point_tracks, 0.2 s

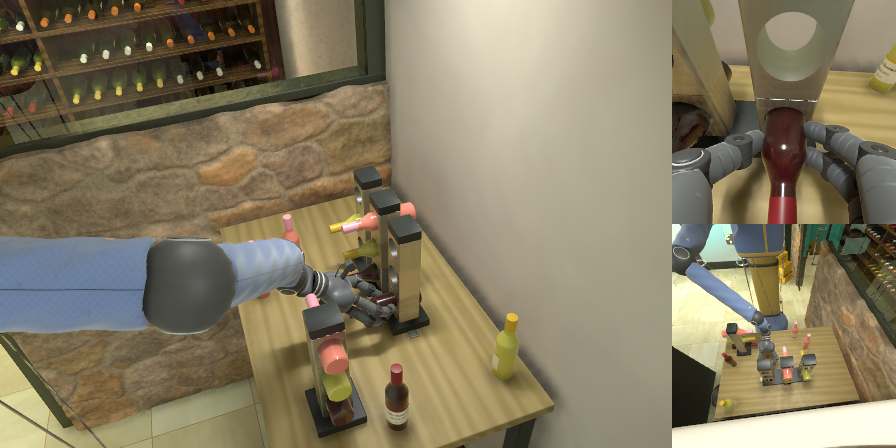R 108 194 1261, 80 30 52, 29 57 -77, 40, tips 0 -32 176, 15 30 178, -15 31 177. Base. Camera 1010, -8 -79 -61
0: (340.2, 290.8, 1.199)
1: (374.7, 293.8, 1.284)
2: (383.4, 310.6, 1.238)
3: (0.000, -0.032, 0.176)
4: (0.015, 0.030, 0.178)
5: (-0.015, 0.031, 0.177)
base: (0.000, 0.000, 0.000)

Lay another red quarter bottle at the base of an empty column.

0: (340.2, 290.7, 1.199)
1: (374.7, 293.4, 1.285)
2: (383.6, 310.6, 1.237)
3: (0.000, -0.033, 0.176)
4: (0.015, 0.032, 0.178)
5: (-0.015, 0.032, 0.177)
